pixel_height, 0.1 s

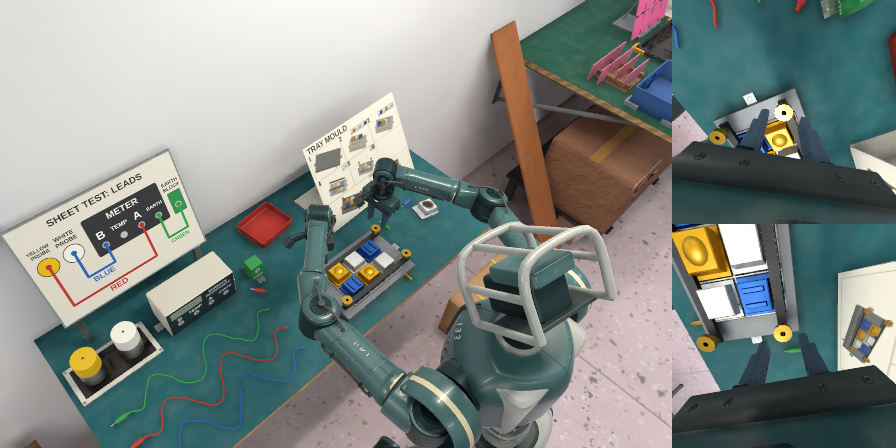R 184 1255 1060, 0 100 0, -74 0 67, 41. L -2 1254 885, -2 100 -1, -13 1 99, 41. Base. Camera 1362, 3 77 64, 100 -4 0

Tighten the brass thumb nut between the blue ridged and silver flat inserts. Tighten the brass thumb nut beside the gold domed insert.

R376219102501499499500 L315263102502498499500 B500500500
